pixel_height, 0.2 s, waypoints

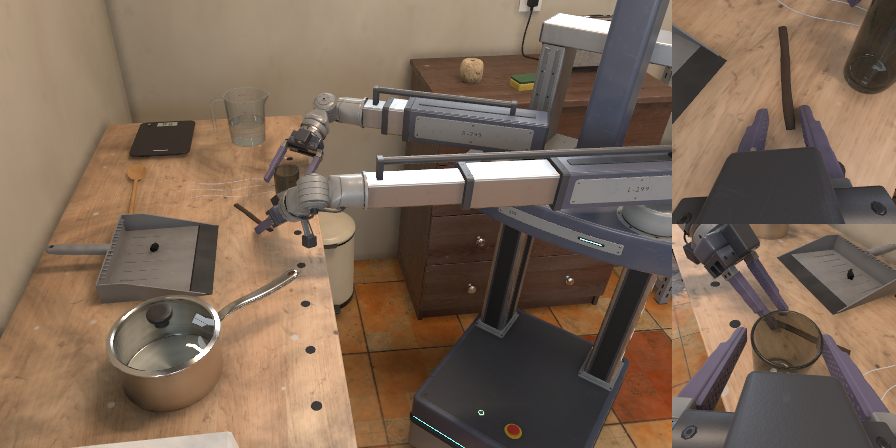R -123 683 1146, -41 45 -79, -90 -6 43, 80. L -160 743 1048, -48 70 52, 74 0 67, 33. Camera 757, 0 58 82, 100 0 0

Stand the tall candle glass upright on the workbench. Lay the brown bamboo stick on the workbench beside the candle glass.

R284181074500500500500 L267224013499501499501
